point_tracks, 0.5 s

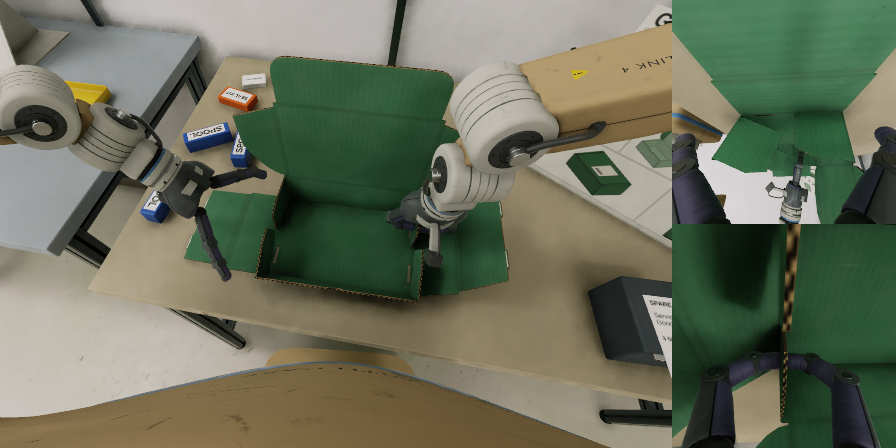R 139 8 567, -2 27 96, -99 -17 2, 0, tips 0 -9 129, 0 6 129. L -147 0 553, 65 48 59, 17 -85 50, 126, tips 0 101 126, 0 -102 129. Base. Head 4 60. Camera 1324, 0 -50 -87
0: (434.1, 206.2, 0.451)
1: (417.8, 228.6, 0.567)
2: (406.8, 226.6, 0.567)
3: (0.000, -0.009, 0.129)
4: (0.000, 0.006, 0.129)
10: (187.6, 185.3, 0.482)
11: (263.0, 189.8, 0.589)
12: (237.6, 260.7, 0.516)
13: (0.000, 0.101, 0.126)
14: (0.000, -0.102, 0.129)
base: (0.000, 0.000, 0.000)
head: (0.065, 1.044)

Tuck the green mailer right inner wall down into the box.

0: (432.8, 208.1, 0.457)
1: (416.8, 230.2, 0.572)
2: (405.9, 228.3, 0.573)
3: (0.000, 0.005, 0.120)
4: (0.000, -0.015, 0.115)
10: (203.9, 196.7, 0.501)
11: (278.9, 194.9, 0.597)
12: (257.4, 266.2, 0.525)
13: (0.000, 0.101, 0.127)
14: (0.000, -0.103, 0.128)
head: (0.066, 1.044)
